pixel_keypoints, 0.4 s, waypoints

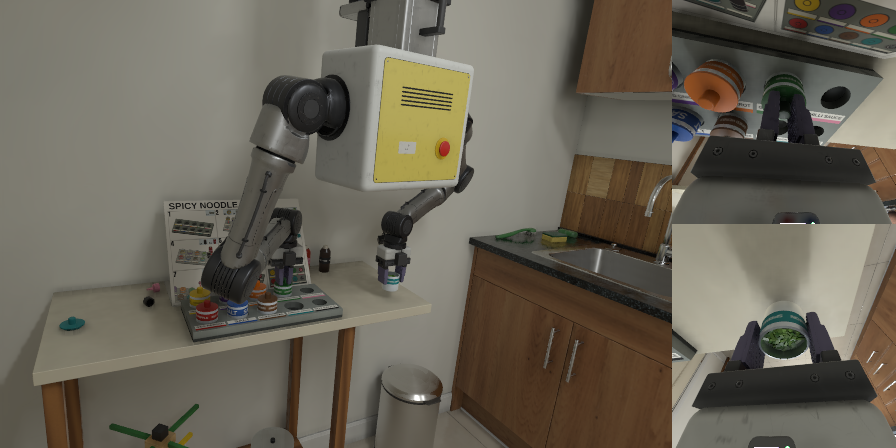R 171 168 1332, -8 97 25, 88 -5 47, 51. L -153 160 1243, -8 97 24, 88 -4 47, 14. Base. Camera 537, 8 -97 -24

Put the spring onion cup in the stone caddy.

R532524460519582462536579460 L449521499455579503437582495 B500500500
